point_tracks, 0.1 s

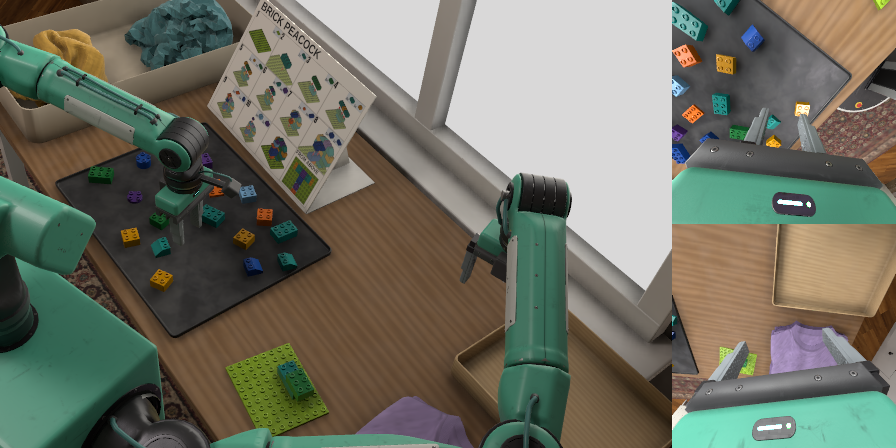R 258 110 1236, -10 68 72, 81 48 -34, 110. L -276 10 1458, -9 68 72, -48 60 -63, 43. Camera 1225, 10 -68 -73
0: (519.1, 242.2, 1.150)
1: (462.8, 272.1, 1.259)
2: (535.2, 314.3, 1.214)
10: (183.4, 181.5, 1.371)
11: (176.0, 238.7, 1.438)
12: (196.6, 217.9, 1.478)

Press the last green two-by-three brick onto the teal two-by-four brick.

0: (519.0, 242.1, 1.150)
1: (462.7, 272.0, 1.259)
2: (535.2, 314.2, 1.214)
10: (166.6, 167.7, 1.402)
11: (160.9, 224.6, 1.468)
12: (179.4, 203.7, 1.510)
